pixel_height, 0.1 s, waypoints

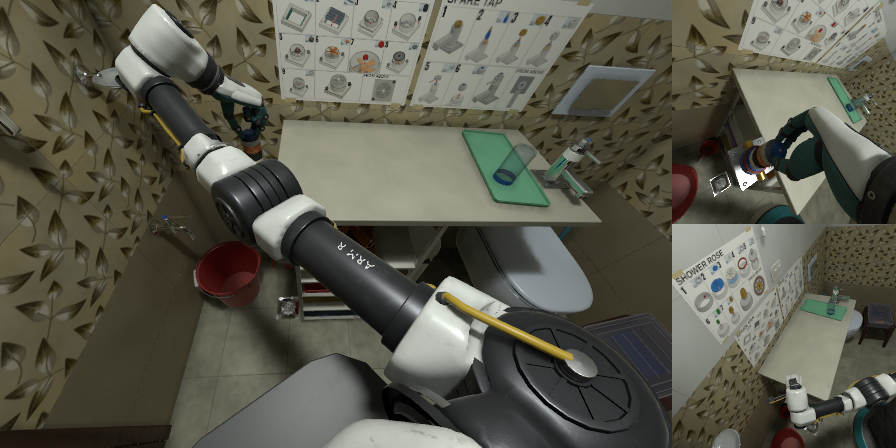R -184 344 546, 0 100 0, 77 0 64, 19, tips 15 29 125, 24 63 126, 6 62 126, -10 43 56, -22 42 51. Base. Head -34 45. Camera 474, 6 78 62, 100 -8 0

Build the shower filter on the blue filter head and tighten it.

R248130130500462500513t500494500i500507500m500508500r500499503l500498502 B500500500 E501500
